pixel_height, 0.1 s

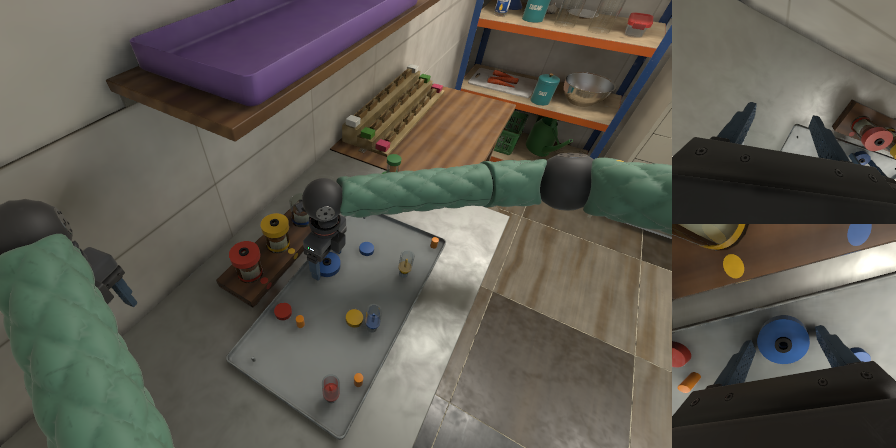R -28 703 535, 1 100 0, 54 0 84, 85. L -370 520 277, -1 100 0, 38 0 93, 75. Base. Camera 725, -1 73 69, 100 1 0

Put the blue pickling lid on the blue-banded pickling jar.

R326262018 L108320205 B500500500
